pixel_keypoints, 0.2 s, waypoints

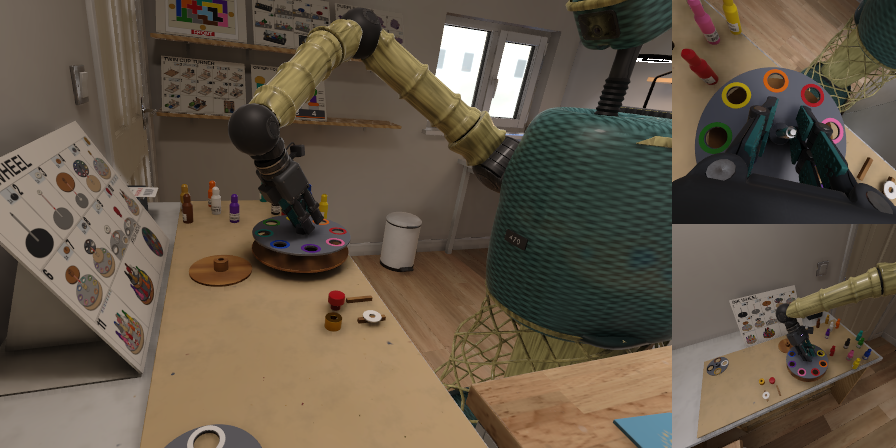R -64 -14 809, 33 64 69, 70 33 -63, 27. Camera 1282, 9 -92 -38

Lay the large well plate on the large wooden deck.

R445435506463491502475500508
